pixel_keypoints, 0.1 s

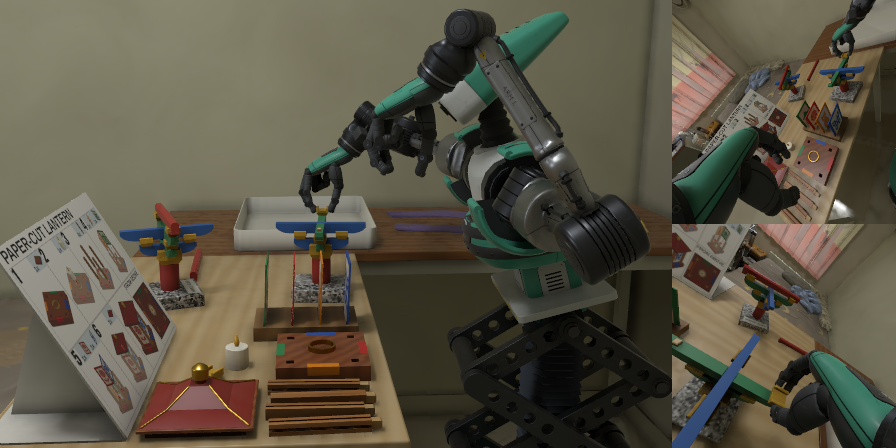R -31 -39 1648, -2 98 21, -100 -4 8, 23, tips 15 27 125, 24 64 126, 6 65 126, -10 43 56, -22 42 51. L 100 -86 1107, 1 97 22, 86 11 -50, 40, tips 15 -20 125, 24 -74 126, 6 -74 125, -10 -40 66, -21 -39 60. Base. Camera 498, 0 -98 -22

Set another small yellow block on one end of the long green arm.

R486392500496473500474472500t500499500i500501500m500502500r500500500l501499501 L540312505559435504521431506t500504500i500497500m500497500r500501499l500500500 B500500500
